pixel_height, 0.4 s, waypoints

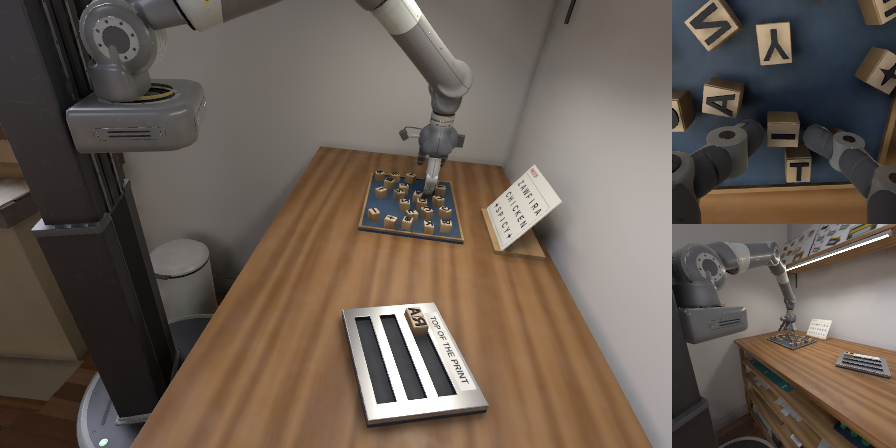R 286 441 945, 1 100 5, 22 -6 97, 30, tips 0 -28 176, 30 122 159, 0 26 178, -30 124 157. Base. Camera 484, 3 53 85, 100 -5 0

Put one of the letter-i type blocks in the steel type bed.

R428183042500500500489t500504500i500503497m500495500r500499500 B500500500
